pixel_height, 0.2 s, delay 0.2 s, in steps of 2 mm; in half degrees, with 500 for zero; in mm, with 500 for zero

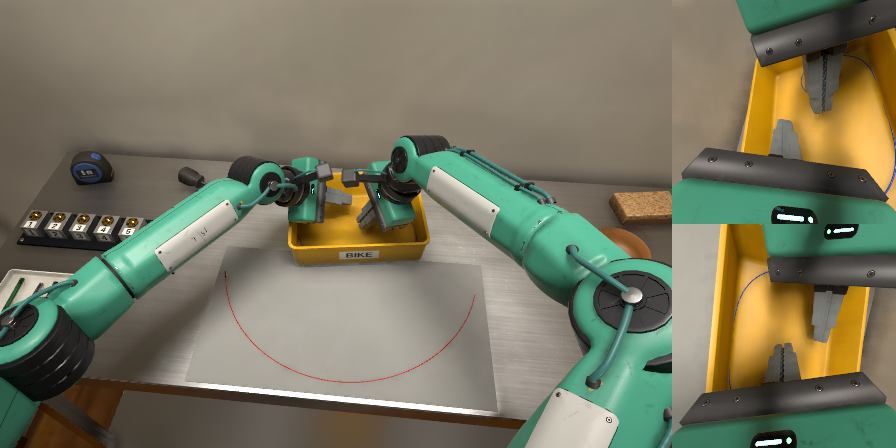R 45 668 567, -37 91 20, -30 -32 90, 3. L 7 661 616, 68 63 37, -7 56 -82, 0. Camera 1553, -1 77 64, 100 1 0

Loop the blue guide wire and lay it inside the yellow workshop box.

R367220440502499493498 L343200443501503505500
